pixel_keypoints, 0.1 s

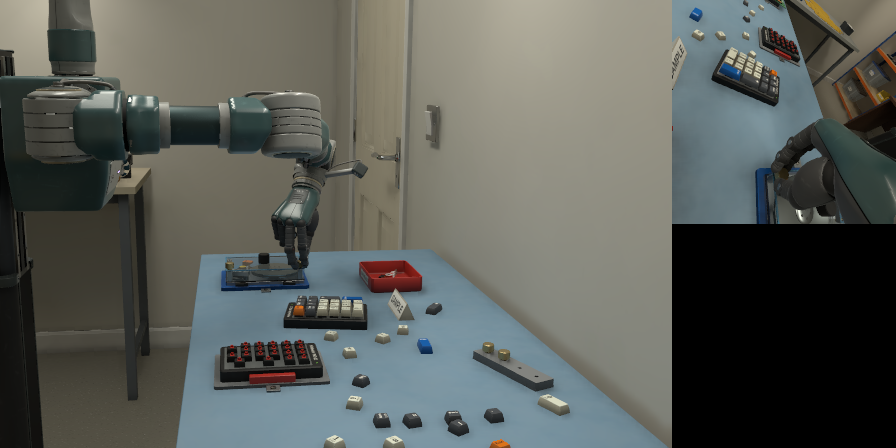R -65 69 1396, 0 98 18, -36 17 -92, 6, tips 10 36 124, 23 52 124, 7 63 128, -10 43 56, -22 41 51. Base. Camera 1246, 1 -98 -20

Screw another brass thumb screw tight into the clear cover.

R465460500467551498464554502t503506498i500498499m499495498r500500500l500500500 B500500500
